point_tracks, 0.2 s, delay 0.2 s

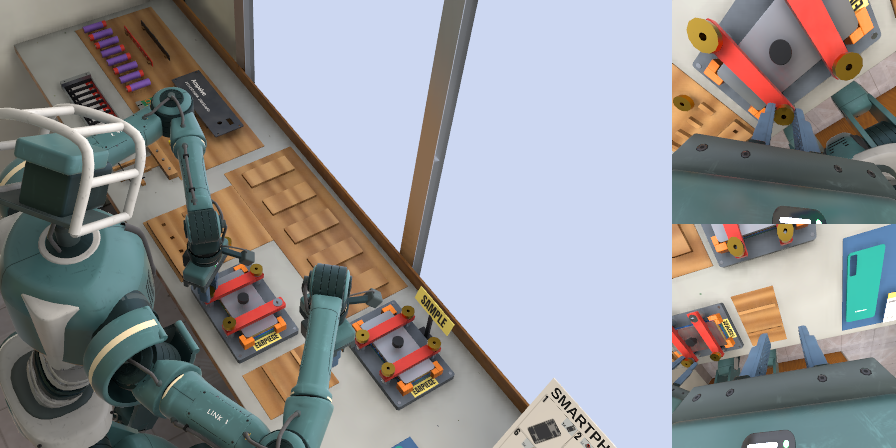R -20 232 1596, -5 64 76, 54 66 -52, 40. L -264 138 1818, -6 64 77, -36 70 -61, 25. Base. Camera 1545, 5 -64 -77
0: (326.6, 313.1, 1.505)
1: (315.3, 338.2, 1.612)
2: (332.8, 362.7, 1.581)
10: (204.6, 254.1, 1.726)
11: (202.9, 297.7, 1.804)
12: (212.8, 281.2, 1.832)
base: (0.000, 0.000, 0.000)

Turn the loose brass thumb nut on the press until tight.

0: (326.5, 313.1, 1.505)
1: (315.1, 338.2, 1.612)
2: (332.7, 362.7, 1.581)
10: (203.6, 253.8, 1.726)
11: (196.9, 291.1, 1.814)
12: (217.1, 287.6, 1.822)
